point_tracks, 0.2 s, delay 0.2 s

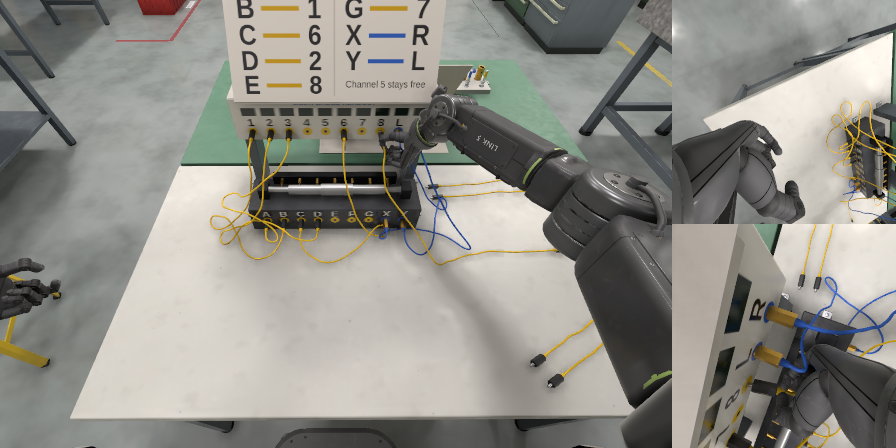R 103 -180 733, -83 -16 53, 37 55 75, 0, tips 13 30 90, 16 43 91, 5 38 52, -9 36 47, -18 35 42. L -439 80 488, 92 -19 35, 17 -59 -79, 23, tips 14 -15 91, 14 -64 92, 6 -37 62, -8 -34 55, -18 -33 50. Base. Head 0 53. Camera 675, 0 -61 -80
0: (430.2, 147.5, 0.670)
1: (377.9, 142.8, 0.726)
2: (380.2, 149.1, 0.741)
3: (0.013, 0.030, 0.090)
4: (0.016, 0.043, 0.091)
5: (0.005, 0.038, 0.052)
6: (-0.009, 0.036, 0.047)
7: (-0.018, 0.035, 0.042)
10: (-51.2, 295.0, 0.447)
11: (44.9, 267.5, 0.471)
12: (59.7, 280.4, 0.505)
13: (0.014, -0.015, 0.091)
14: (0.014, -0.064, 0.092)
15: (0.006, -0.037, 0.062)
16: (-0.008, -0.034, 0.055)
17: (-0.018, -0.033, 0.050)
base: (0.000, 0.000, 0.000)
head: (-0.002, 0.919)

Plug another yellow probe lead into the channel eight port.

0: (428.9, 142.4, 0.667)
1: (376.5, 138.0, 0.722)
2: (378.9, 144.6, 0.738)
3: (0.017, 0.045, 0.083)
4: (0.019, 0.030, 0.082)
7: (-0.018, 0.034, 0.043)
10: (-51.0, 294.8, 0.447)
11: (45.0, 267.2, 0.472)
12: (59.9, 280.3, 0.506)
13: (0.013, -0.014, 0.091)
14: (0.014, -0.064, 0.091)
16: (-0.009, -0.034, 0.054)
